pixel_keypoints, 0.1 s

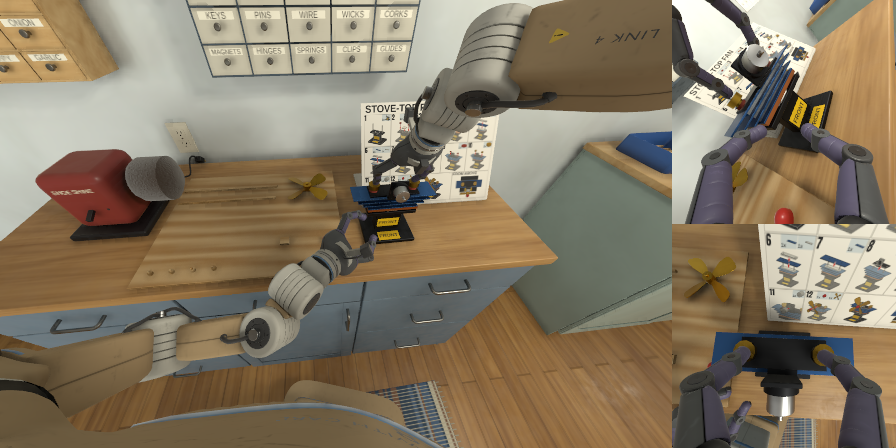R 144 -107 532, -7 25 96, 99 -8 10, 79, tips 0 -48 146, 0 47 147. L 73 11 527, 58 -41 70, 46 88 13, 39, tips 0 28 146, 0 -28 147. Base. Head 11 47. Camera 490, 0 -69 -73

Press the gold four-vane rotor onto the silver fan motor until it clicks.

R579397519535440514581436514t500493500i500510499 L485538558520522551504491576t500500500i500500500 B500500500
